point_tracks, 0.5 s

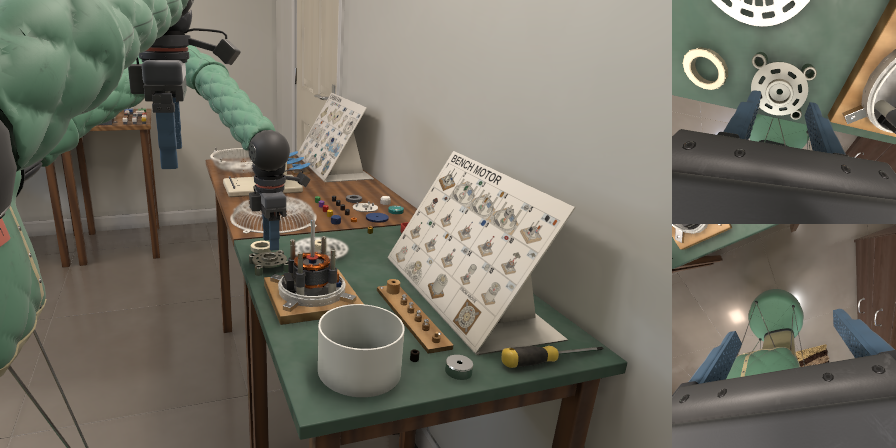R -229 -104 745, -3 94 35, 22 35 -91, 110. L -149 36 1227, -3 94 35, 34 34 -88, 54. Camera 540, 3 -94 -35
0: (163.6, 58.6, 0.703)
1: (173.5, 138.8, 0.804)
2: (167.8, 159.5, 0.686)
10: (269.1, 188.7, 1.185)
11: (273.8, 244.7, 1.195)
12: (266.5, 233.0, 1.260)

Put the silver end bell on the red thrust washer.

0: (163.8, 58.9, 0.703)
1: (173.6, 139.0, 0.804)
2: (167.9, 159.8, 0.686)
10: (267.7, 191.9, 1.192)
11: (272.3, 247.6, 1.202)
12: (265.1, 235.7, 1.267)
